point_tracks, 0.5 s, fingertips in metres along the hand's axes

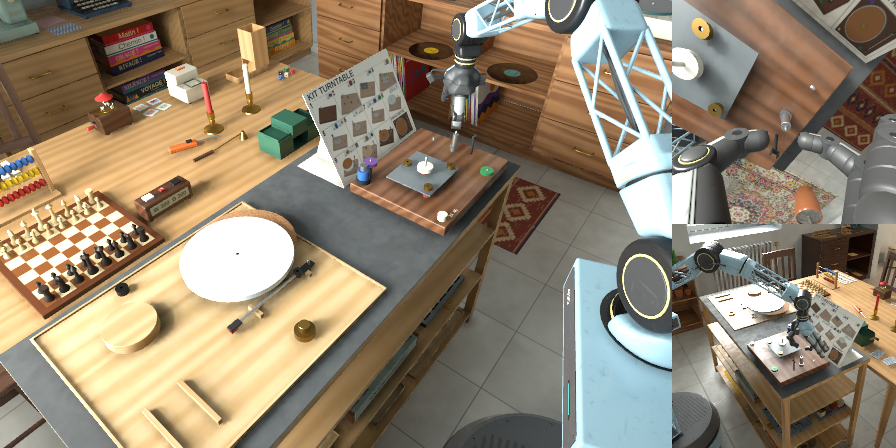R 364 -317 1441, 1 74 67, 14 -67 73, 34, tips 0 -30 158, 30 122 159, 0 27 160, -30 125 157. Base. Camera 1709, -1 -74 -67
0: (460.3, 82.5, 1.360)
1: (454.2, 123.9, 1.421)
2: (453.5, 115.1, 1.460)
3 thumb: (0.000, -0.030, 0.158)
4 index: (0.030, 0.122, 0.159)
5 middle: (0.000, 0.027, 0.160)
6 ring: (-0.030, 0.125, 0.157)
base: (0.000, 0.000, 0.000)

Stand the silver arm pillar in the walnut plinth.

0: (466.1, 82.1, 1.363)
1: (459.7, 123.4, 1.424)
2: (459.1, 114.7, 1.463)
3 thumb: (0.000, -0.030, 0.157)
4 index: (0.030, 0.126, 0.156)
base: (0.000, 0.000, 0.009)
